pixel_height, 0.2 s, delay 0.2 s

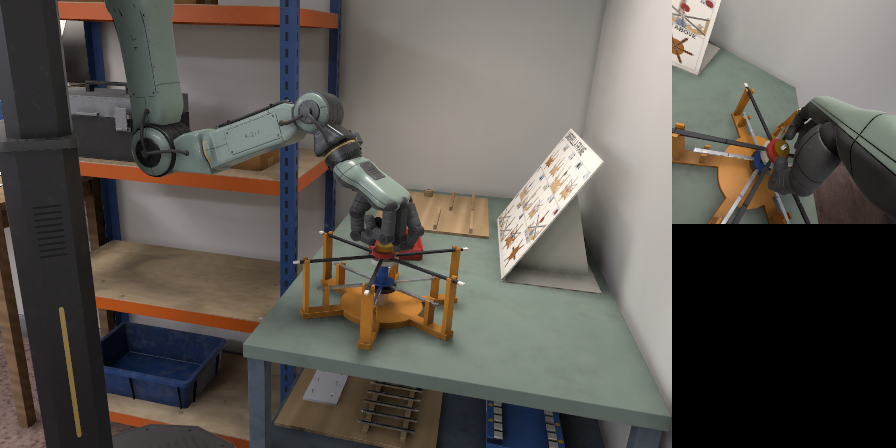R 93 351 903, 3 100 -2, 81 -4 -58, 20, tips 22 29 129, 23 84 131, 8 52 89, -13 49 80. Base. Camera 470, 1 32 95, 100 -3 0

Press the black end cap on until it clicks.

R384240134500500501501t500500500i500500500m500500500r500500500
